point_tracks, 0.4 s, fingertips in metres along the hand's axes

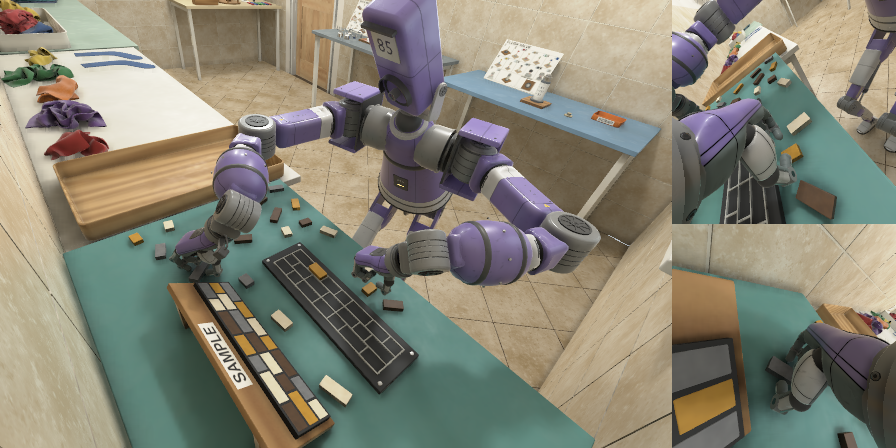R -316 114 758, -10 76 64, -98 -19 6, 21, tips 17 22 107, 16 72 108, 6 44 74, -10 40 66. L 79 136 751, -10 76 64, 67 53 -52, 15, tips 17 -26 106, 17 -68 108, 6 -43 74, -10 -40 66. Base. Camera 605, 10 -76 -64
0: (189.2, 234.0, 0.681)
1: (207.2, 273.9, 0.757)
2: (190.4, 270.4, 0.760)
3 thumb: (0.017, 0.022, 0.107)
4 index: (0.016, 0.072, 0.108)
5 middle: (0.006, 0.044, 0.074)
6 ring: (-0.010, 0.040, 0.066)
10: (379.7, 244.7, 0.674)
11: (375.1, 286.8, 0.742)
12: (364.3, 277.4, 0.760)
13 thumb: (0.017, -0.026, 0.106)
14 index: (0.017, -0.068, 0.108)
15 middle: (0.006, -0.043, 0.074)
16 ring: (-0.010, -0.040, 0.066)
base: (0.000, 0.000, 0.000)

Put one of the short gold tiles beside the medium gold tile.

0: (188.9, 232.3, 0.678)
1: (206.9, 272.5, 0.754)
2: (190.1, 269.0, 0.756)
3 thumb: (0.017, 0.023, 0.106)
4 index: (0.016, 0.072, 0.107)
5 middle: (0.006, 0.044, 0.075)
10: (379.7, 244.7, 0.674)
11: (375.2, 286.9, 0.742)
12: (364.3, 277.3, 0.760)
14 index: (0.017, -0.068, 0.107)
